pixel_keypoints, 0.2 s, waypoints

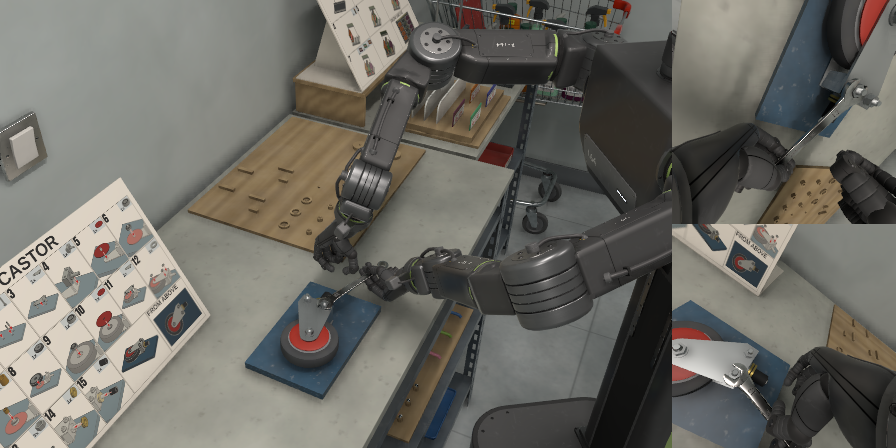R 8 89 1283, 23 88 41, -78 -8 63, 11, tips 14 23 91, 14 56 91, 5 36 62, -8 34 55, -18 33 50. L 57 81 1326, -65 -47 60, 0 -79 -61, 0, tips 14 -44 101, 19 -48 105, 5 -40 103, -9 -36 47, -18 -35 43. Base. Camera 938, 0 -79 -61

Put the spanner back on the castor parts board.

R488484499511575498496571501t500500500i500500500m500500500r500500499l500500500 L576623492534563496533575496t502482490i498512495m499508495r500500500l500500500 B500500500
